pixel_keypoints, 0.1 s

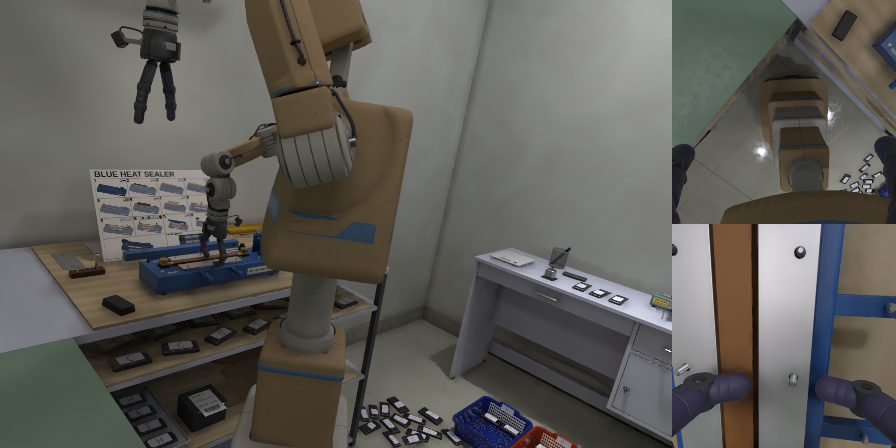R -376 115 1406, -21 91 35, 66 40 -64, 42, tips 0 -30 130, 0 29 131. L -337 -205 874, -15 96 25, 3 -25 97, 126, tips 0 75 146, 0 -74 147. Base. Camera 600, 15 -96 -25

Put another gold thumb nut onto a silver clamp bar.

R380499499369545501381561497i500500500 L324236500
